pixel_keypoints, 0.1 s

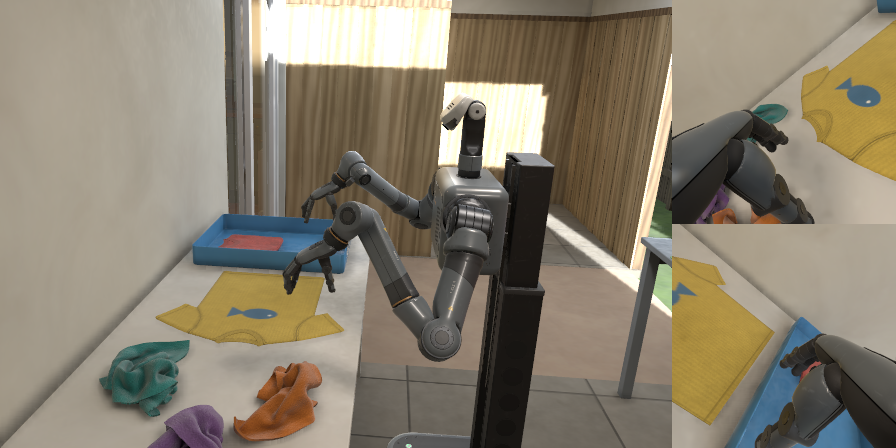R -52 -18 2028, -3 95 31, -100 -5 7, 85, tips 17 -4 124, 28 97 126, 6 98 124, -17 97 121. L -64 157 1488, -2 95 31, 100 5 -7, 86, tips 17 6 124, 28 -97 126, 6 -98 125, -17 -97 121. Base. Camera 1605, 3 -95 -30

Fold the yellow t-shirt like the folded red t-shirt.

R484452499497503500469501499t500503500i500500498m500496500r500496500 L479531521497598520459595520t500497500i500499498m500503500r500503500 B500500500
